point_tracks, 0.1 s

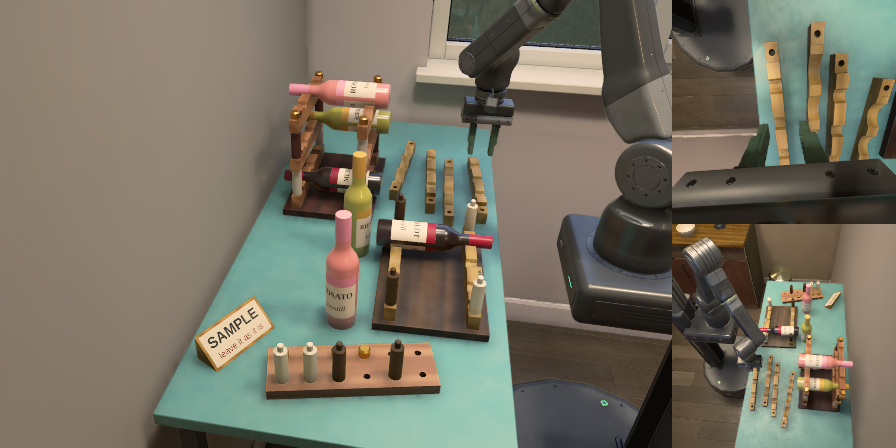R 343 -177 1393, -2 84 55, -99 -8 9, 36. Base. Camera 757, 1 -83 -55
0: (487.9, 100.1, 1.327)
1: (491.6, 149.0, 1.390)
2: (467.7, 147.4, 1.395)
base: (0.000, 0.000, 0.000)

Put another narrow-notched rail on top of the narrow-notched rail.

0: (488.8, 109.3, 1.368)
1: (492.4, 156.2, 1.432)
2: (469.3, 154.8, 1.437)
